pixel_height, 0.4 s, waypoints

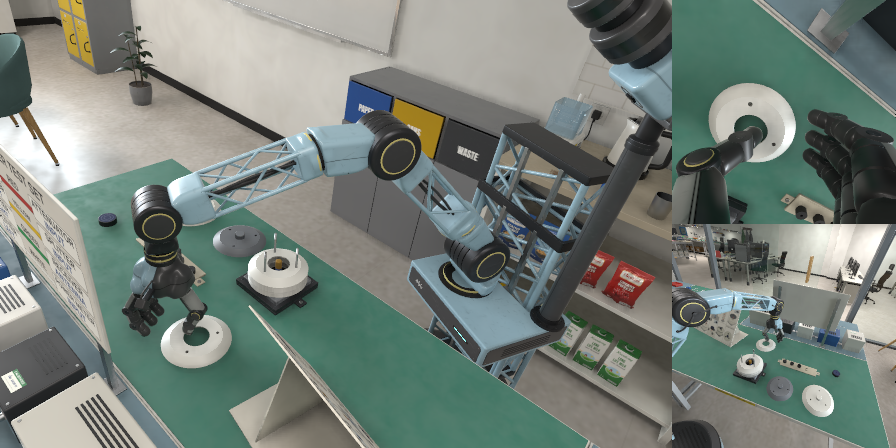R -267 770 683, 0 100 -1, -98 0 17, 57, tips 0 -41 176, 30 39 178, 0 39 178, -30 39 178. Base. Camera 826, 7 57 82, 99 -12 0

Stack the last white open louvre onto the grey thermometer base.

R175327027500504500501t500499500i500500500m500501500r500501501 B500500500
